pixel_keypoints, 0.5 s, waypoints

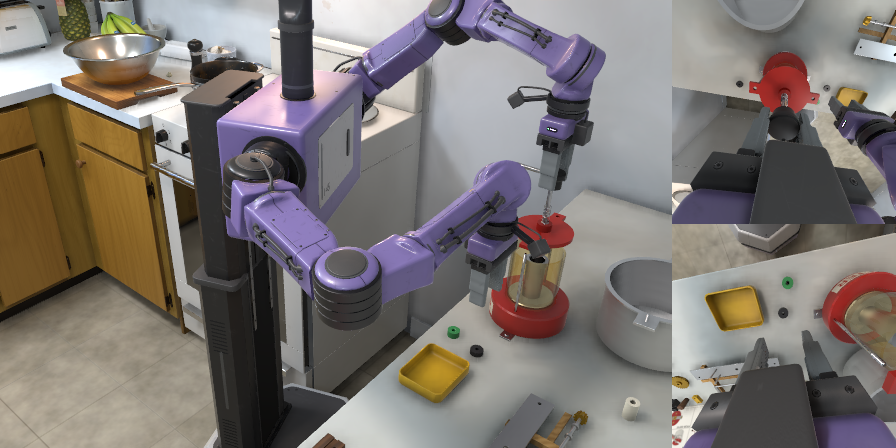R 267 118 1155, 0 86 51, 64 -39 66, 50. L 392 -84 1172, 0 86 51, -65 39 -65, 40. Base. Camera 1662, 0 -86 -51

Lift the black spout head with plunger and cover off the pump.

R689430509669531508687508508 L749275544731373545742361538 B500500500
